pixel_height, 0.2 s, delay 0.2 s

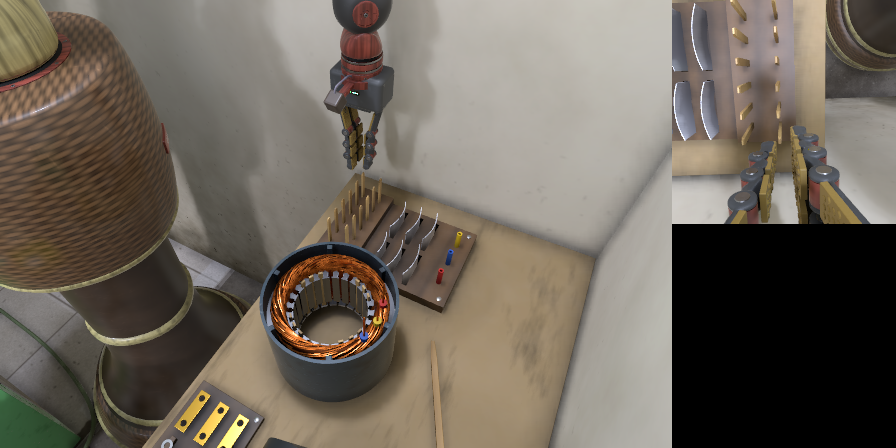R 24 547 630, 0 100 0, -87 0 49, 13. Camera 684, -3 76 65, 100 4 0

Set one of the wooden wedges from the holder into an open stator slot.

R362158130
